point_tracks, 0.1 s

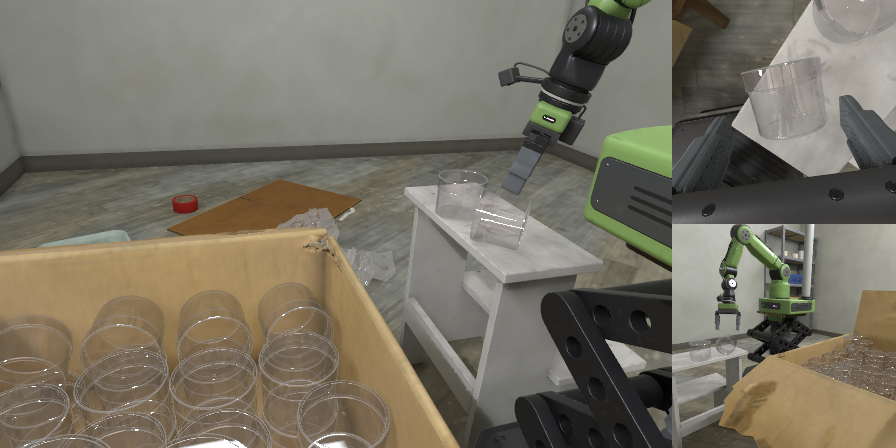R 298 -79 749, -27 81 52, 50 -34 80, 94. Camera 859, 3 -91 -42
0: (556.5, 105.0, 0.687)
1: (511.6, 184.3, 0.704)
2: (524.2, 166.1, 0.794)

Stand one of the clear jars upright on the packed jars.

0: (534.9, 100.5, 0.699)
1: (504.7, 183.6, 0.708)
2: (518.1, 165.5, 0.799)
